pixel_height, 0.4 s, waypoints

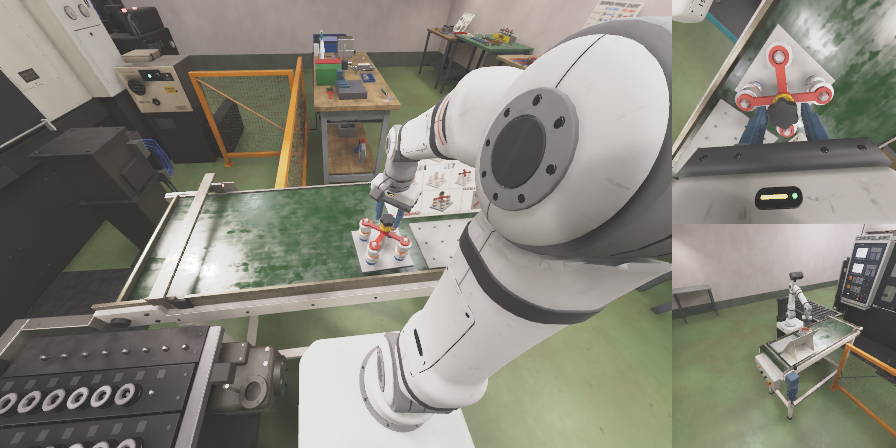R 144 454 426, 0 100 -1, -81 1 59, 45. Base. Head -6 48. Camera 597, 0 74 67, 100 0 0

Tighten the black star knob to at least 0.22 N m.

R387218143500500500456
